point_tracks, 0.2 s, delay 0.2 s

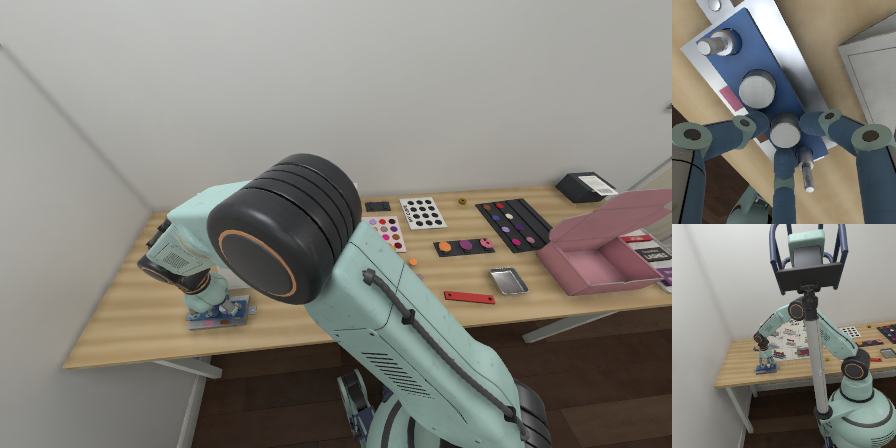R -306 225 607, -1 64 77, 81 -44 38, 30, tips 0 -23 146, 20 12 147, -20 12 146. Base. Camera 659, 0 -64 -77
0: (202.3, 287.3, 0.515)
1: (212.6, 311.4, 0.597)
2: (231.1, 300.7, 0.616)
3: (0.000, -0.023, 0.146)
4: (0.020, 0.012, 0.147)
5: (-0.020, 0.012, 0.146)
base: (0.000, 0.000, 0.000)

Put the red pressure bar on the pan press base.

0: (213.4, 281.8, 0.475)
1: (214.4, 309.8, 0.553)
2: (243.9, 292.4, 0.586)
3: (0.000, -0.035, 0.146)
4: (0.031, 0.018, 0.147)
5: (-0.031, 0.018, 0.146)
